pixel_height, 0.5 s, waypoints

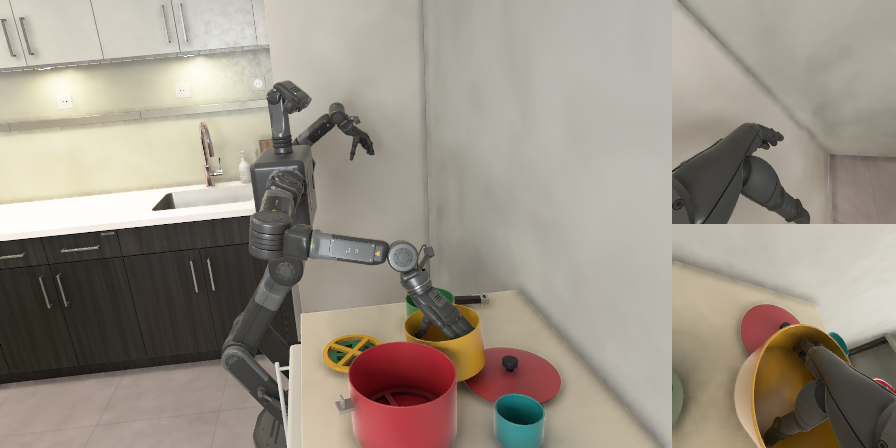R 184 652 997, -9 99 7, 80 12 -58, 96, tips 10 -6 122, 22 130 107, 3 129 109, -13 133 103, -30 123 86. L 75 448 2172, 1 100 0, -78 0 -62, 96, tips 15 12 123, 21 -106 124, 4 -106 125, -13 -107 122, -28 -104 102. Base. Camera 721, -3 33 94, 100 9 0

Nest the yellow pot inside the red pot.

R440336082502500504500t517450457i500500500m506525479r499503498l493513476 L361154272500500500500 B500500500
